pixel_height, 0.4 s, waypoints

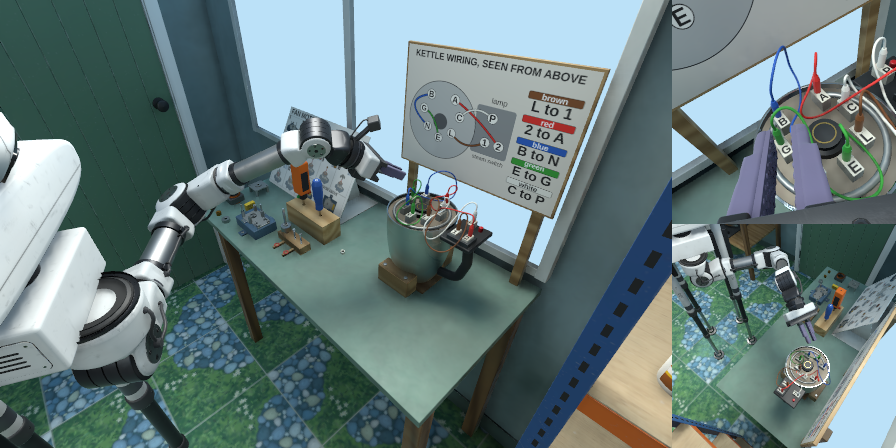R 124 423 753, 81 53 25, 29 0 -96, 13. Base. Camera 726, -3 60 80, 100 5 0

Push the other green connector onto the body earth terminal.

R391190306492476514538 B500500500
